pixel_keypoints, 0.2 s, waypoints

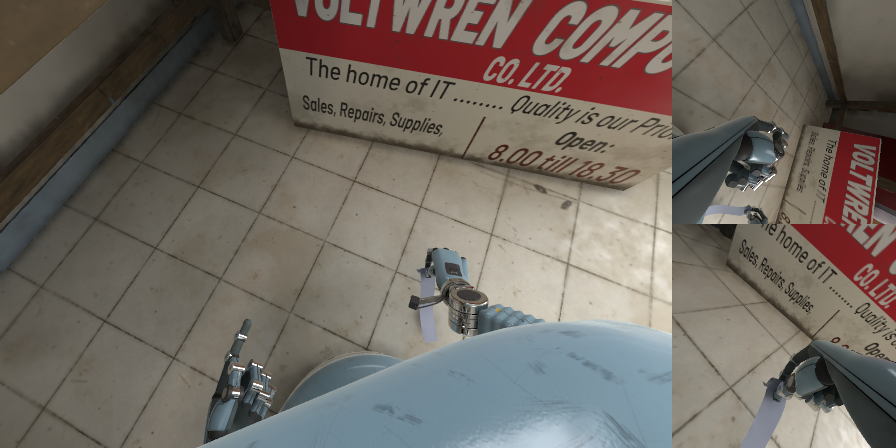R 254 128 789, -4 54 84, 19 -82 53, 0, tips 19 82 126, 21 97 127, 7 72 71, -10 65 58, -22 63 51. L -116 201 437, 56 -83 3, 36 21 -91, 0, tips 34 -119 86, 32 -167 127, 6 -63 69, -9 -58 63, -21 -58 57. Head -20 69. Camera 925, 0 -36 -93

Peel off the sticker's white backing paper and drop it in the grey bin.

R615511396597552410596541411t498515493i500483494m501499497r500500500l501500500 L376800497423705499421693499t500500500i500500501m500500500r500500500l500500500
